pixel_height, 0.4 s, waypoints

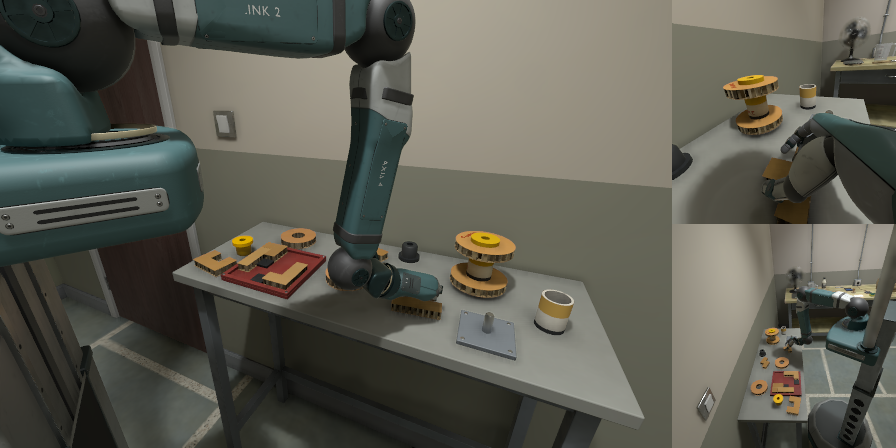R 178 406 588, 22 68 70, 95 0 -30, 30, tips 15 16 125, 15 78 125, 6 43 74. Base. Camera 439, 0 38 92, 100 1 0

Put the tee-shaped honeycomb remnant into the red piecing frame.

R417295020503501499491t500507500i500494500m500500500 B500500500
